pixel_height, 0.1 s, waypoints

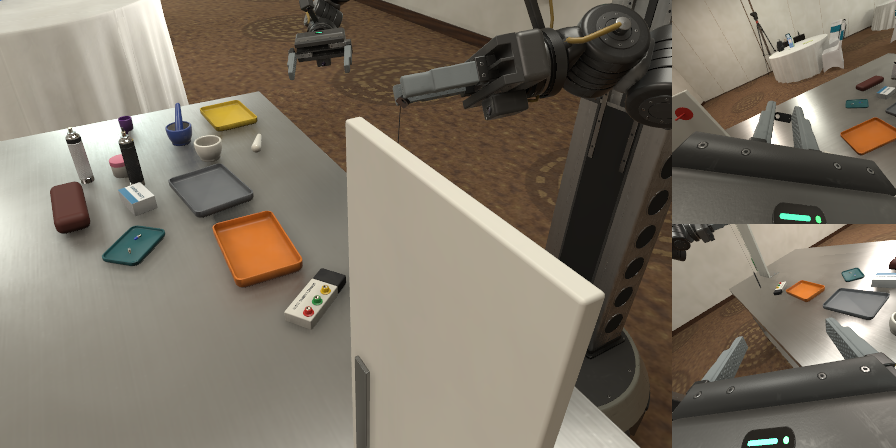R -48 360 1121, -4 28 -96, -99 12 7, 110. L 68 190 517, -98 9 -20, -12 55 83, 24. Camera 531, -2 56 83, 100 3 0

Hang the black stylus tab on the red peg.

R318069171 L457109359481511518476
